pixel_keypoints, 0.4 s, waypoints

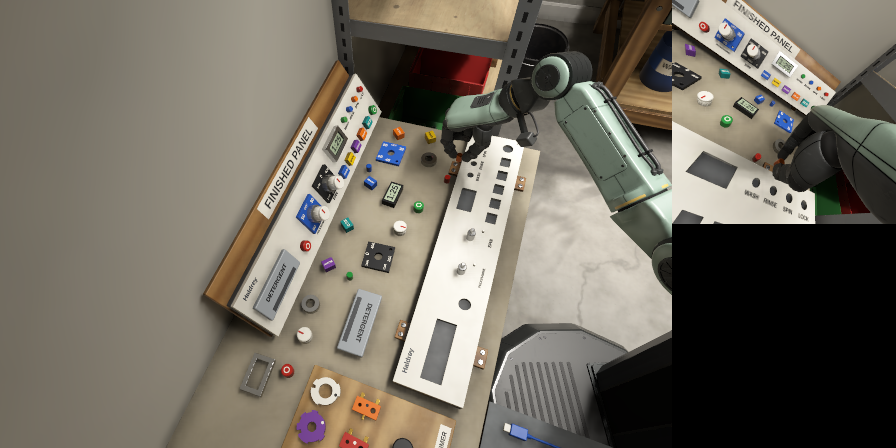R 268 -152 908, 10 51 86, -88 -36 31, 0, tips 20 43 148, 21 70 150, 8 54 76, -14 51 67. Camera 1646, -10 -51 -85

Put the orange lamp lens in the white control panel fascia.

R652318521646381518637377518t501508498i501492498m500500500r500500500
